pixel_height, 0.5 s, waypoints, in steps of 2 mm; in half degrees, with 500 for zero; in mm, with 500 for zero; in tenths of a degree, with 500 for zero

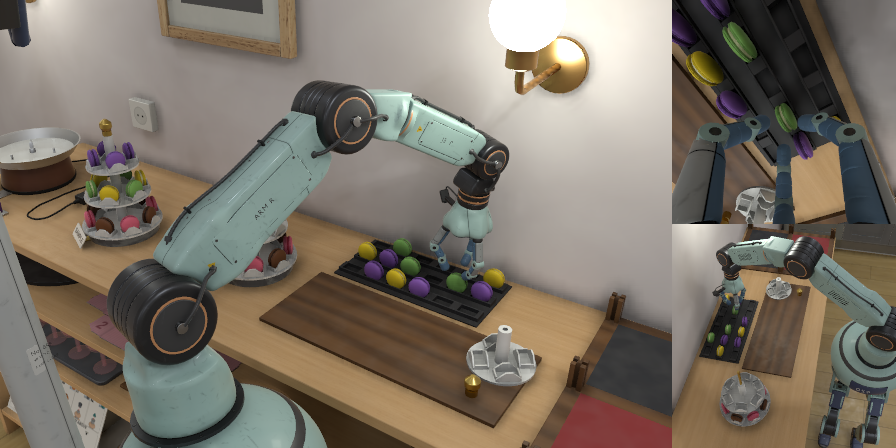R 239 737 1167, -8 99 6, 99 9 -10, 37, tips 0 -26 146, 23 13 146, -23 13 146. Base. Camera 1656, -1 48 88, 100 1 0

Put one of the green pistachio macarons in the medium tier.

R457275447t500500501i500500500m500500500 B500500500
